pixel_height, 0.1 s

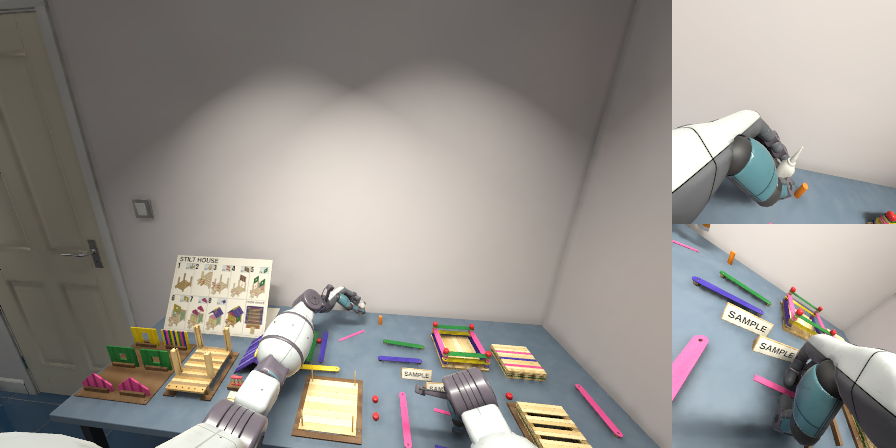R 334 714 507, 10 99 -3, 47 -2 88, 6, tips 24 39 133, 27 77 135, 9 54 93. L 101 630 891, 87 50 0, 0 0 -100, 21, tips 21 -36 153, 30 -76 155, 6 -78 155. Base. Camera 713, 0 30 96, 100 0 0

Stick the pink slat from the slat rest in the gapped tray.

R457415006500500500497t500503500i500498501m500500500 L360306083500500500485t500494499i500503499m500502499 B500500500
